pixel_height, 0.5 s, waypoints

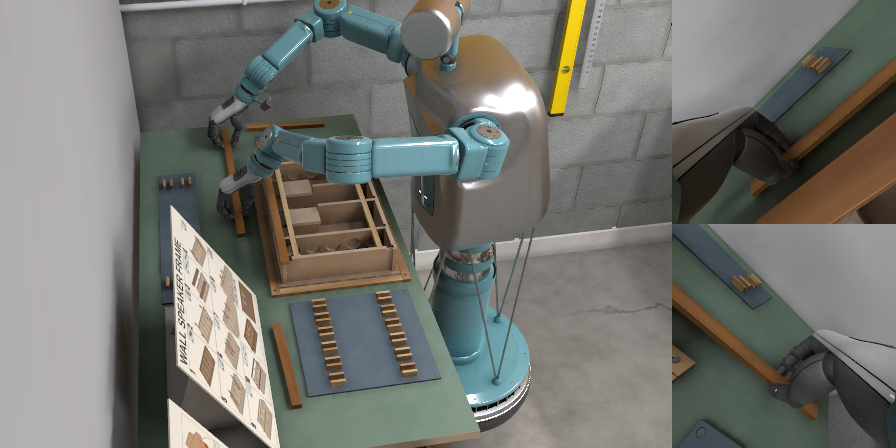R -289 1188 1905, 0 100 -1, -98 0 -19, 13, tips 14 33 124, 20 61 125, 3 61 125. L -230 1188 1593, 0 100 1, 98 0 18, 13, tips 15 -33 124, 20 -61 125, 4 -61 125. Base. Camera 1197, 0 61 79, 100 -1 0

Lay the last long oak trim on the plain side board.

R223116091500500500487t502523492i500485495m501490496 L235184090500500500487t502476490i500516494m501509496 B500500500
